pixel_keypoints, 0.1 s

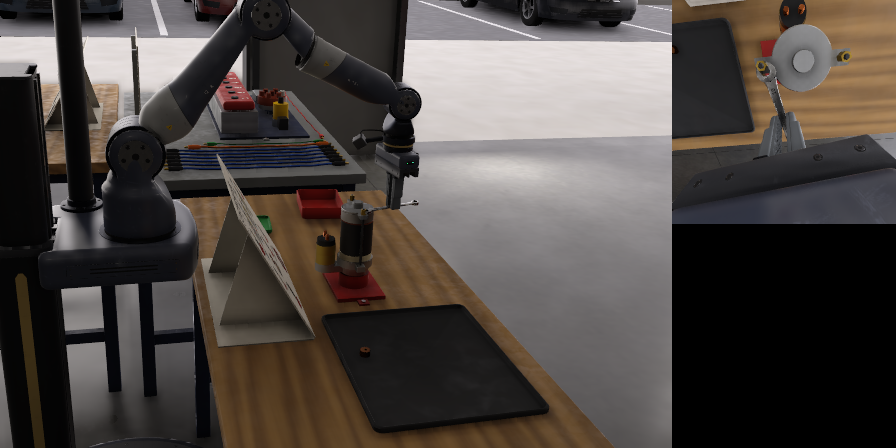R 125 -47 1701, -5 93 37, -43 -35 83, 10. Base. Camera 783, 4 -93 -36

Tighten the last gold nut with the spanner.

R559387498557469500552464496 B500500500
